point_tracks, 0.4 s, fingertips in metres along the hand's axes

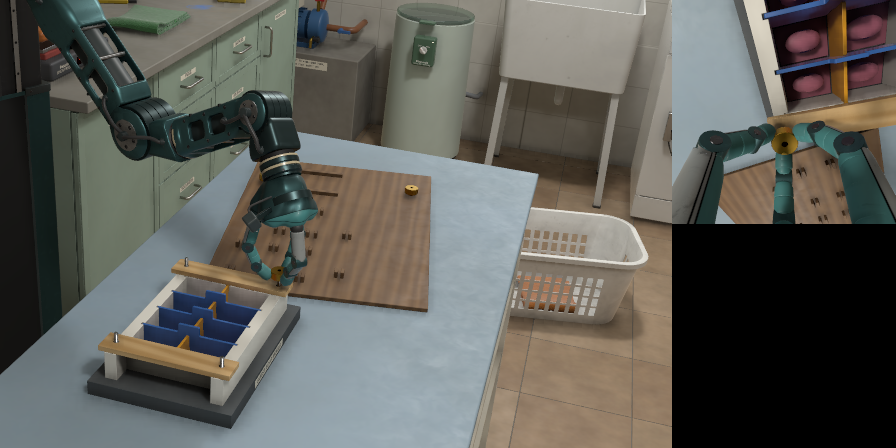R -86 72 1450, -8 89 44, -54 -41 74, 21, tips 0 -19 152, 17 10 152, -16 9 152. Base. Camera 800, 8 -90 -44
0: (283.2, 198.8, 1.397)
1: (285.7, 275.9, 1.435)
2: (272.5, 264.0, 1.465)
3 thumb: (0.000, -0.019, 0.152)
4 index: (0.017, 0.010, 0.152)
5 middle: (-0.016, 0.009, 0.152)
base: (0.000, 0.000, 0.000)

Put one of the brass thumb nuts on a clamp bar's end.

0: (282.6, 202.8, 1.399)
1: (282.7, 277.5, 1.442)
2: (274.2, 269.8, 1.461)
3 thumb: (0.000, -0.012, 0.149)
4 index: (0.006, 0.002, 0.147)
5 middle: (-0.006, 0.004, 0.147)
